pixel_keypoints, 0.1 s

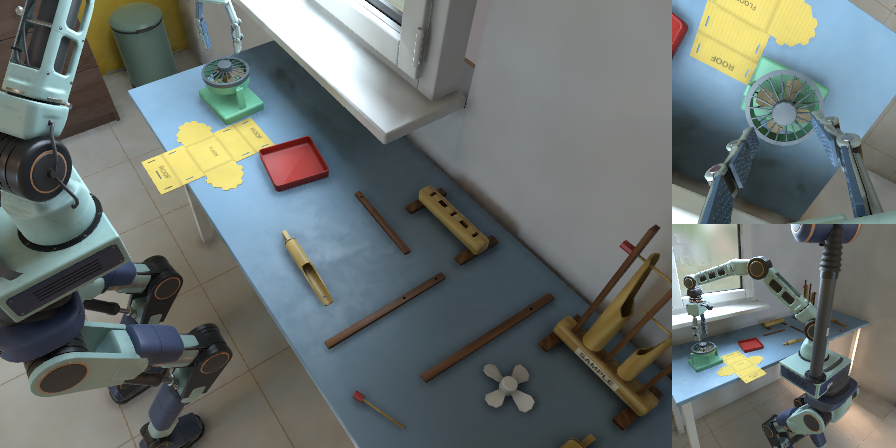R -292 -463 1305, 0 63 78, -97 -17 14, 70. Base. Camera 1632, 0 -63 -78

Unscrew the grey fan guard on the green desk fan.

R378176513399245513373239511
